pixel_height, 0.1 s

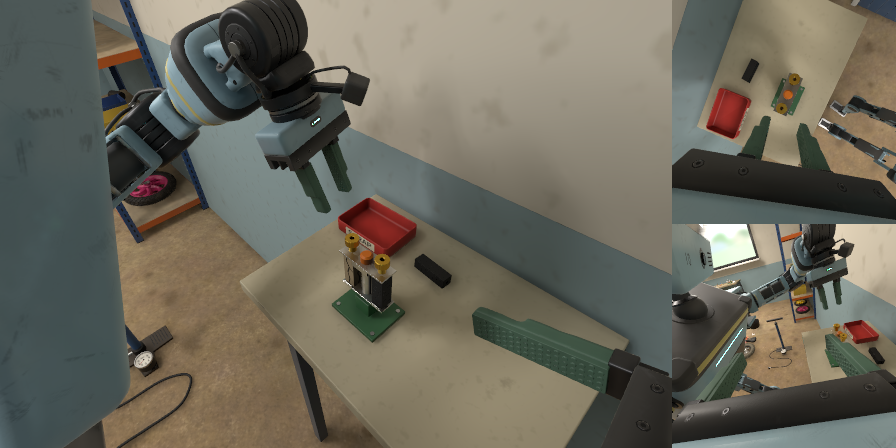R 45 216 90, -68 29 68, 71 0 71, 110. L -26 304 402, 27 96 -10, -60 9 -79, 38. Base. Camera 541, -5 67 74, 100 7 0

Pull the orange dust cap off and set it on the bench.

R441395325 L357212215510512517500
